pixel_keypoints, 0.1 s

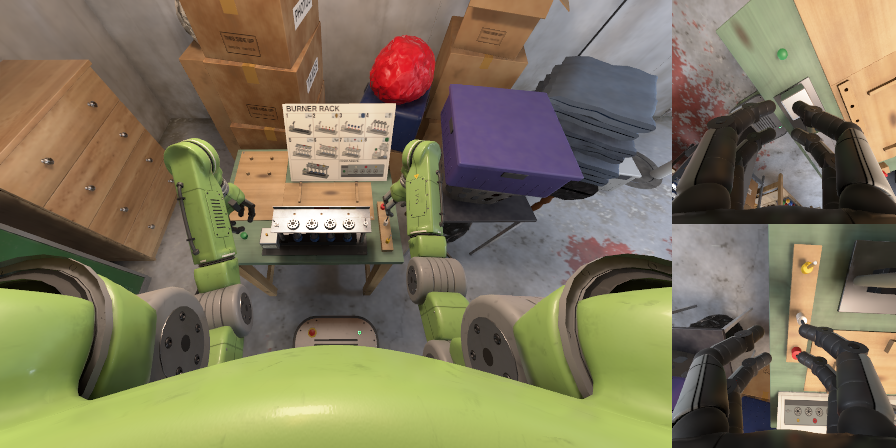R 218 -53 792, 1 47 88, -100 7 -3, 38, tips 18 -29 147, 18 25 147, -18 24 147, -18 -24 147. L -286 -10 675, 1 46 89, 53 -75 39, 18, tips 19 16 146, 18 -17 147, -18 -17 147, -18 17 147. Base. Head 0 62. Camera 782, 0 -47 -88

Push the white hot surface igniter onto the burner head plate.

R563446510561475508549476509t500507498i500488497m500488497r500511497 L368467510391490513385510504t500500500i500501499m500500500r500500499 B500500500
